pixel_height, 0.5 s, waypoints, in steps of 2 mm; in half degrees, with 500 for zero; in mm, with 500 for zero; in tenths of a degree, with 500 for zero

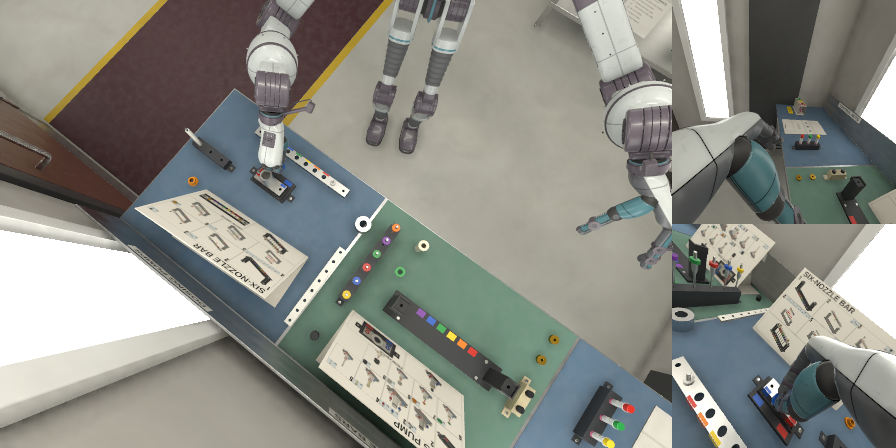R -184 1035 383, 0 100 1, -29 1 -96, 0, tips 21 47 153, 25 70 155, 9 56 78. L 603 777 99, -31 77 -56, -87 1 49, 119, tips 21 14 152, 30 -130 154, 6 -130 154. Base. Camera 2014, -1 98 18, 100 1 0

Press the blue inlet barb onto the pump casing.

R274179480499489499500t501509497i502491497m500500500 L615243619500500500500t500500500i500500500m500500500 B500500500
